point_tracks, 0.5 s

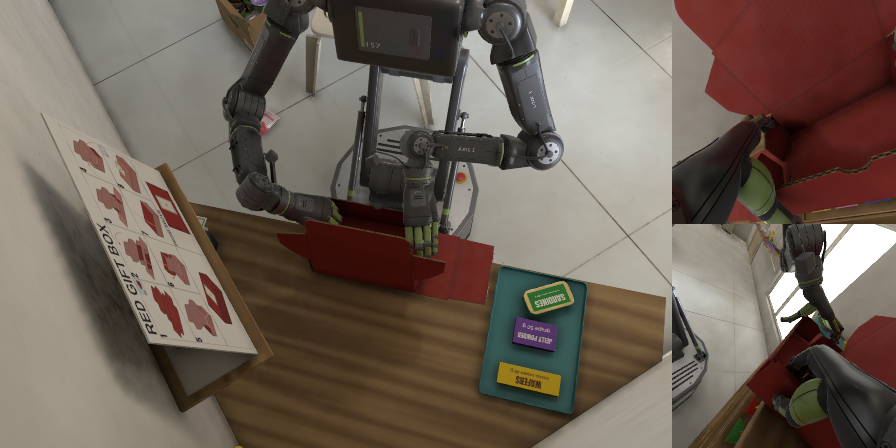R -29 -8 1573, 23 41 88, 97 -4 -23, 11, tips 16 37 123, 21 65 125, 4 62 125, -12 60 120, -27 61 109. L 180 31 1539, 9 66 75, 3 -75 66, 96, tips 14 37 105, 21 -129 108, 3 -129 108, -13 -130 105, -30 -123 86. Base. Camera 2315, -9 -40 -91
0: (309.8, 197.3, 1.468)
1: (316.6, 220.0, 1.577)
2: (329.3, 219.5, 1.570)
3: (0.016, 0.037, 0.123)
4: (0.021, 0.065, 0.125)
5: (0.004, 0.062, 0.125)
6: (-0.012, 0.060, 0.120)
7: (-0.027, 0.061, 0.109)
10: (411.5, 201.3, 1.449)
11: (410.6, 218.0, 1.577)
12: (412.9, 255.8, 1.500)
13: (0.014, 0.037, 0.105)
14: (0.021, -0.129, 0.108)
15: (0.003, -0.129, 0.108)
16: (-0.013, -0.130, 0.105)
17: (-0.030, -0.123, 0.086)
base: (0.000, 0.000, 0.000)

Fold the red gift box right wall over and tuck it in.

0: (307.2, 197.4, 1.470)
1: (318.8, 219.8, 1.577)
2: (326.8, 219.3, 1.571)
3: (0.018, 0.058, 0.114)
4: (0.021, 0.050, 0.120)
5: (0.004, 0.055, 0.122)
6: (-0.012, 0.059, 0.120)
10: (411.5, 202.1, 1.450)
11: (410.6, 218.1, 1.578)
12: (413.0, 256.2, 1.502)
13: (0.014, 0.036, 0.105)
15: (0.004, -0.125, 0.111)
17: (-0.030, -0.124, 0.085)
